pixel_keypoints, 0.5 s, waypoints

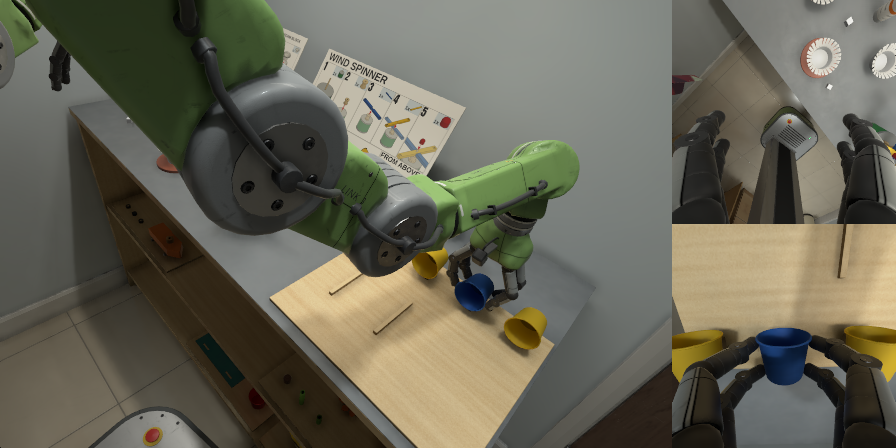R 259 115 712, -12 77 63, -69 -52 50, 54, tips 19 -35 146, 18 35 147, -18 30 147, -18 -30 146. L -463 -276 772, -12 77 63, 99 4 14, 126, tips 18 74 147, 18 -74 147, -18 -74 147, -18 74 147. Base. Camera 568, 12 -76 -63

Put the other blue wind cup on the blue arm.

R668515494658605496625572492t500502500i500496500m500497500r500503500 B500500500
